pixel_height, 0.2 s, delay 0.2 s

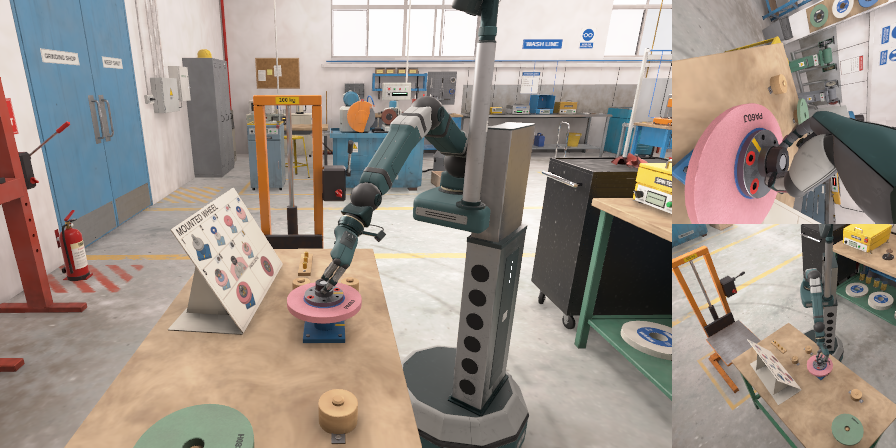R -28 448 916, -53 85 2, -6 -1 -100, 20, tips 15 23 124, 19 73 125, 7 44 68. Base. Camera 572, 0 31 95, 100 0 0

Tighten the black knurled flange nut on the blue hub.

R323283124487550455485t503532489i501470490m500500496 B500500500
